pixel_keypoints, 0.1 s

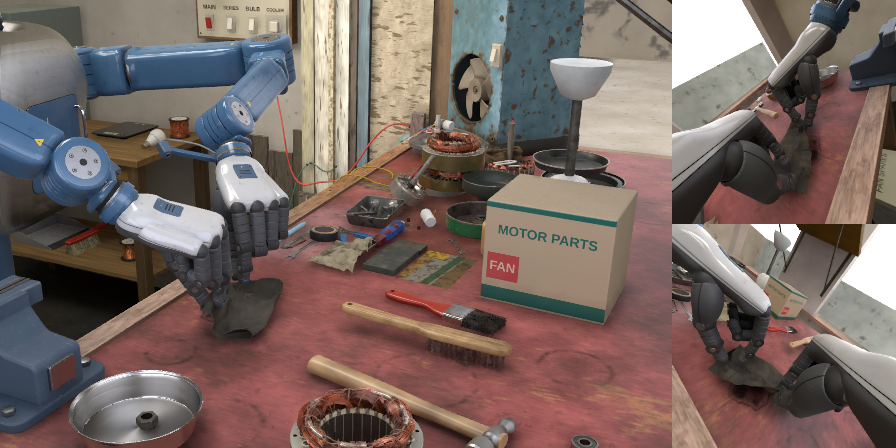R -191 111 1222, 21 88 43, 98 -18 -10, 0, tips 21 57 178, 23 76 179, 9 64 89, -14 61 79, -31 60 72. L -161 78 1338, 1 99 11, -45 -9 89, 6, tips 21 -47 177, 22 -86 178, 9 -62 105, -14 -58 91, -30 -55 85. Camera 1452, 0 -94 -34

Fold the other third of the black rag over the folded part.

R353504500369608500382605500t502523491i504478491m500500500r500500500l501499501 L393460510397565500402565504t500500500i500501500m500500500r500500501l501500500
